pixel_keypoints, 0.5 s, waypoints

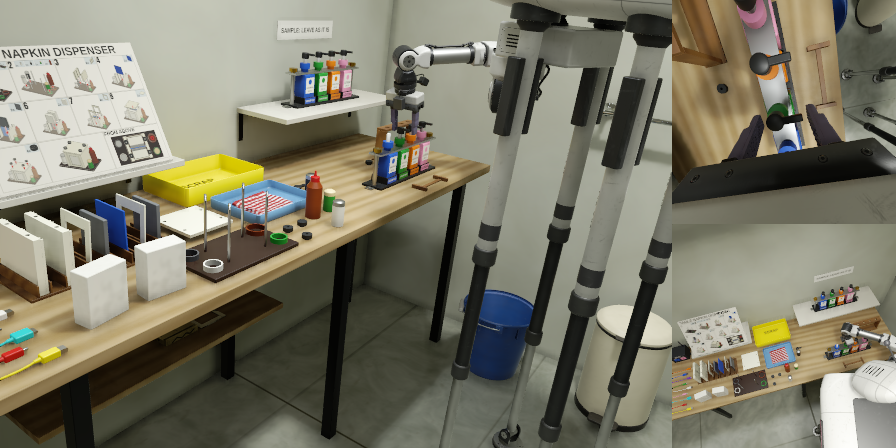R 217 -302 1885, 5 85 52, 81 28 -52, 60. Base. Camera 581, 8 -92 -38

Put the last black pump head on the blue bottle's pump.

R568289494 B500500500
